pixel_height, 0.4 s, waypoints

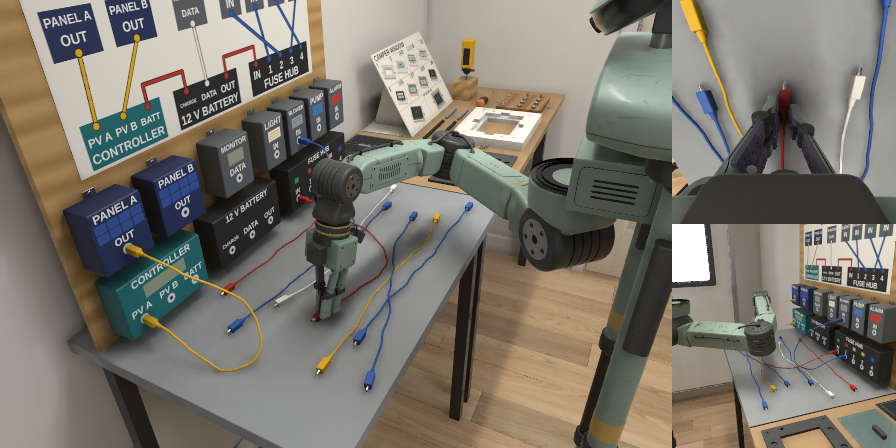R -58 626 764, -15 98 -16, -73 0 68, 12. Base. Camera 648, -3 51 86, 100 6 0

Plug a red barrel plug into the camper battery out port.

R324295041500503500488 B500500500
